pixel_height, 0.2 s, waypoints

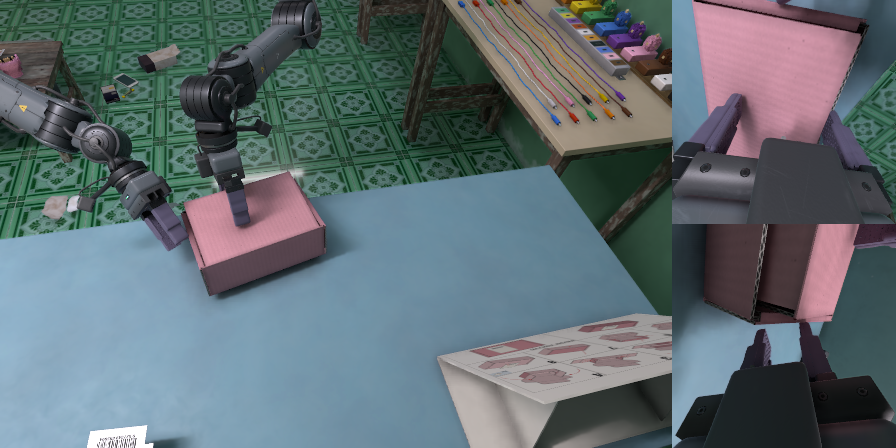R -261 671 465, 59 54 -59, 53 -82 -22, 36. L -156 645 529, 14 94 -32, -40 35 85, 94. Base. Camera 748, 5 79 61, 100 -6 0

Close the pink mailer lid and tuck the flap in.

R175237077500499500501 L234205103498500499500 B500500500
